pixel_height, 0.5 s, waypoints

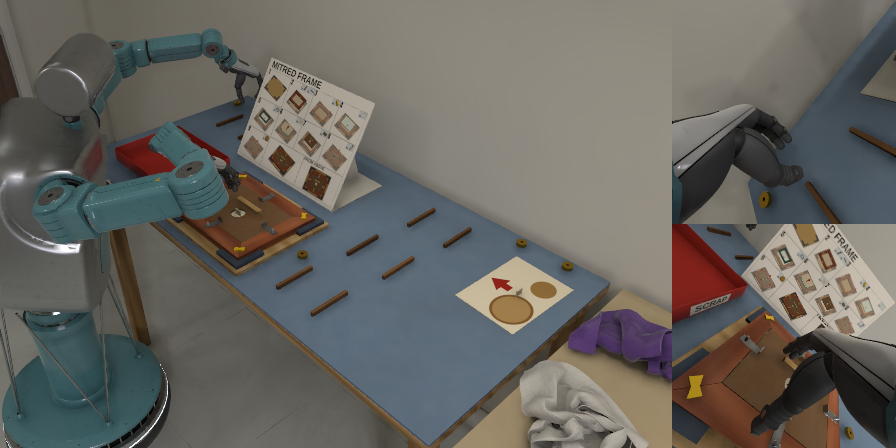R -306 899 1383, 0 100 -1, 72 1 69, 96, tips 15 -13 123, 24 105 124, 7 107 125. L -276 899 1962, -1 100 0, -86 0 -51, 38, tips 15 -20 124, 24 -73 125, 6 -73 125. Base. Camera 973, 0 58 81, 100 0 0

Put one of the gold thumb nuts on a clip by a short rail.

R213193075499500500500t500500500i500500500m500500500 L249097074500500500501t500500500i500500500m500501500 B488521560
